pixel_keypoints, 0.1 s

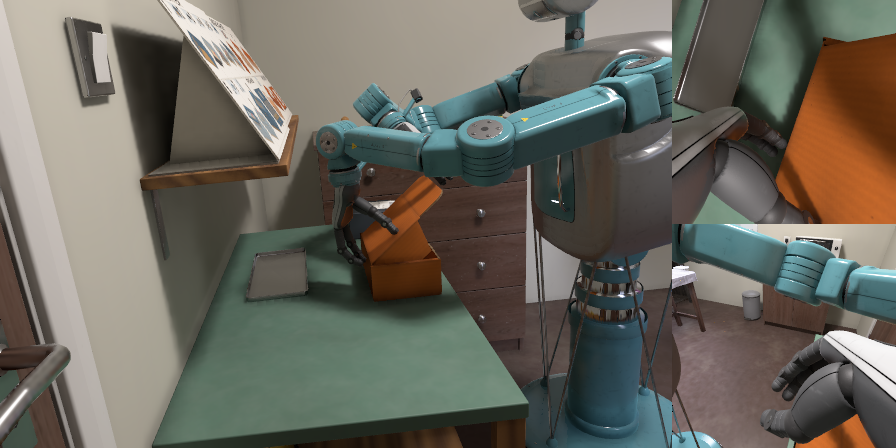R 224 -104 1088, 67 71 24, 2 31 -95, 22, tips 15 28 124, 21 65 125, 4 65 125. L 79 40 1051, 67 73 -8, 61 -61 -51, 86, tips 15 4 125, 21 -97 126, 4 -97 126. Base. Camera 1205, -9 -95 -28

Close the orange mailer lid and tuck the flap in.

R566367502601427499605434505t500500500i500500500m500500500 L499461503556504499521551504t501501500i500498500m500500500 B500500500
